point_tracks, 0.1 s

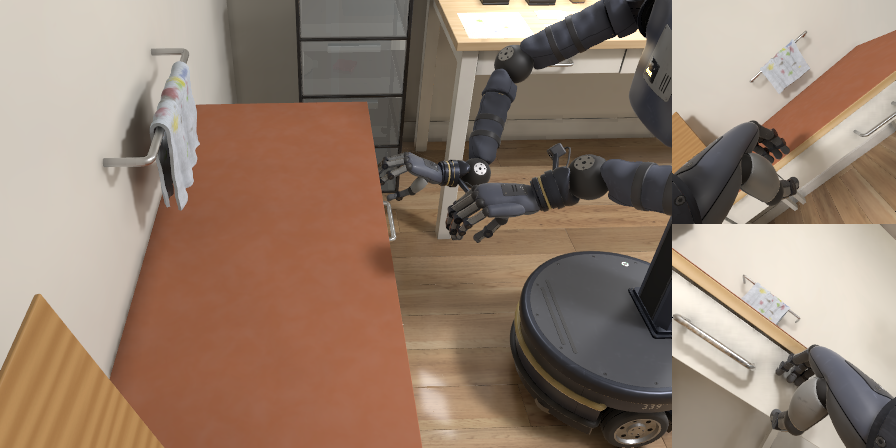R 114 -83 1504, -84 48 26, -53 -62 -58, 48, tips 10 13 123, 26 76 128, 1 76 128, -13 75 123, -29 78 111. L 233 11 1138, -42 69 59, 90 36 23, 36, tips 15 -22 124, 21 -72 125, 4 -72 125, -12 -72 122, -28 -74 109. Base. Camera 1550, 0 -77 -63
0: (428.7, 162.2, 1.473)
1: (390.6, 197.0, 1.523)
2: (376.7, 178.3, 1.484)
3: (0.010, 0.013, 0.123)
4: (0.026, 0.076, 0.128)
5: (0.001, 0.076, 0.128)
6: (-0.013, 0.075, 0.123)
7: (-0.029, 0.078, 0.111)
10: (505.3, 180.2, 1.067)
11: (479.4, 234.9, 1.144)
12: (452.6, 223.7, 1.132)
13: (0.015, -0.022, 0.124)
14: (0.021, -0.072, 0.125)
15: (0.004, -0.072, 0.125)
16: (-0.012, -0.072, 0.122)
17: (-0.028, -0.074, 0.109)
base: (0.000, 0.000, 0.000)

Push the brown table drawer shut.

0: (437.2, 159.2, 1.473)
1: (401.9, 197.3, 1.531)
2: (383.4, 173.9, 1.481)
3: (0.012, 0.007, 0.123)
4: (0.023, 0.089, 0.125)
5: (0.002, 0.086, 0.126)
6: (-0.013, 0.082, 0.122)
7: (-0.027, 0.086, 0.110)
10: (505.2, 180.2, 1.068)
11: (479.4, 235.0, 1.145)
12: (452.5, 223.7, 1.132)
